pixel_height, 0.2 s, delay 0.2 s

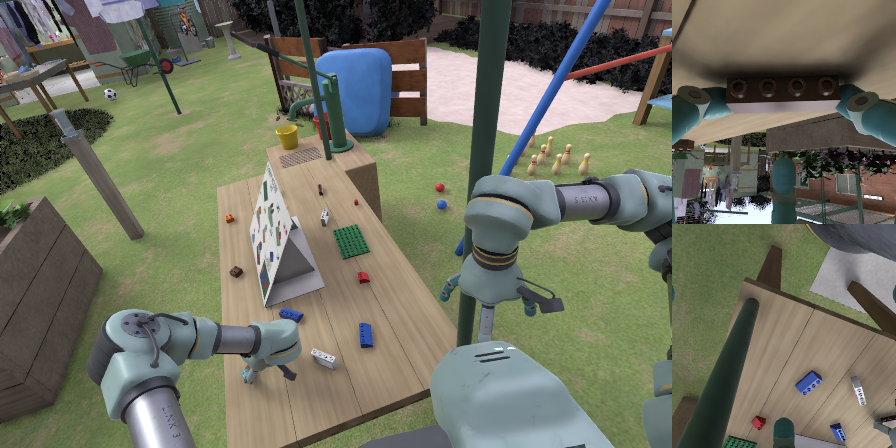R 171 534 380, 0 100 0, -99 0 -16, 142, tips 0 -82 147, 71 41 147, -71 41 147. L -350 772 518, -58 72 39, -18 35 -92, 66, tips 0 43 147, 36 -23 147, -32 -18 146. Base. Camera 802, -10 60 79, 99 16 0

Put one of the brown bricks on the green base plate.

R483320268 L248350045500498498485t500495499i497507499m500500500
